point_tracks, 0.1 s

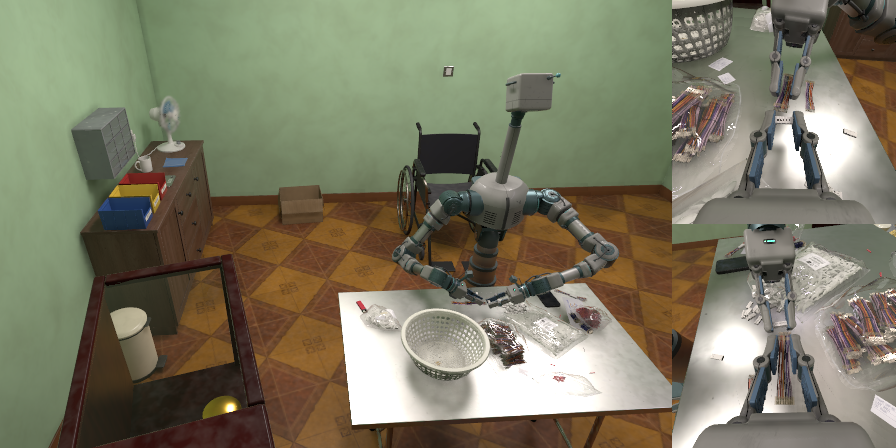R 624 332 2002, 87 47 17, -11 51 -85, 14. L 679 343 2010, -91 36 22, -2 -55 83, 21. Base. Camera 1343, 0 -86 -52
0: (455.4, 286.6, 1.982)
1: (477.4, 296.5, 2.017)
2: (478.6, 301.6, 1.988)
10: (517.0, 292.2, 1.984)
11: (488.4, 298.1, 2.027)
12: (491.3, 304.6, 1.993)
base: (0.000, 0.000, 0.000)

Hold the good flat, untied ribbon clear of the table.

0: (455.4, 286.7, 1.983)
1: (477.6, 297.2, 2.013)
2: (478.5, 300.9, 1.992)
10: (517.0, 292.3, 1.983)
11: (489.1, 299.7, 2.018)
12: (490.5, 303.0, 2.001)
